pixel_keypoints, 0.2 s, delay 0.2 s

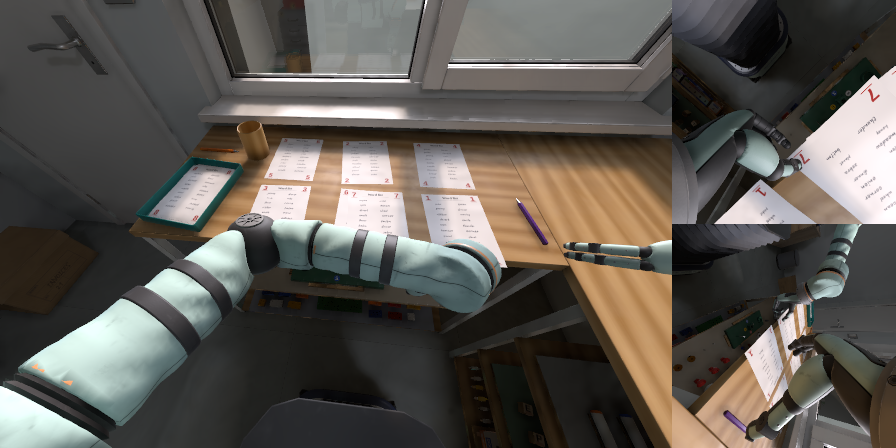R 428 48 349, 9 3 100, -99 -6 9, 81, tips 13 -19 99, 17 98 99, 3 98 100. L 156 83 486, 7 -39 92, 0 -92 -39, 10, tips 13 -23 105, 13 -56 106, 5 -37 63. Base. Head 6 36. Camera 451, -3 -60 -80

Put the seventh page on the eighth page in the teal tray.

R882563500t500501501i500500500m500499500 L585607516571544514570557509t500494500i500506500m500500500 B500500500
